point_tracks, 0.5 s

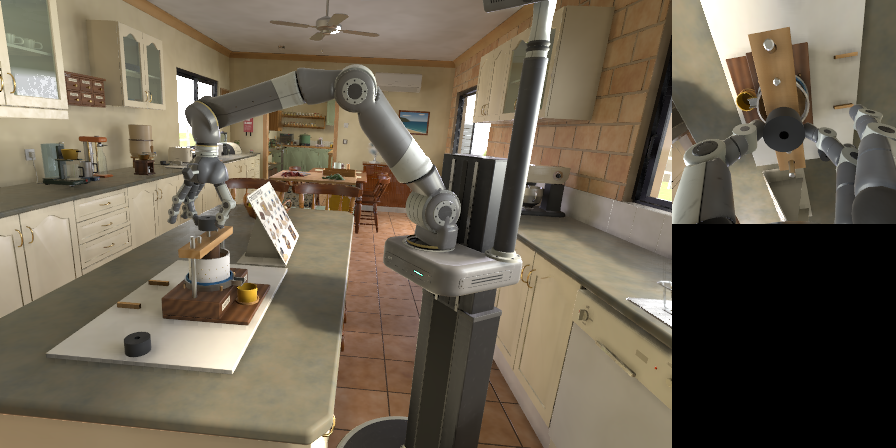R -358 -14 1062, -7 97 25, -96 -13 25, 47, tips 0 -36 176, 30 94 177, 0 34 178, -30 97 176. Base. Camera 1426, 5 -97 -24
0: (206.4, 175.2, 1.033)
1: (217.6, 219.5, 1.054)
2: (196.7, 216.5, 1.071)
3: (0.000, -0.036, 0.176)
4: (0.030, 0.094, 0.177)
5: (0.000, 0.034, 0.178)
6: (-0.030, 0.097, 0.176)
base: (0.000, 0.000, 0.000)

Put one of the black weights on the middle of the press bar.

0: (206.5, 178.7, 1.035)
1: (215.4, 222.5, 1.059)
2: (199.2, 220.1, 1.072)
3: (0.000, -0.011, 0.168)
5: (0.000, -0.002, 0.165)
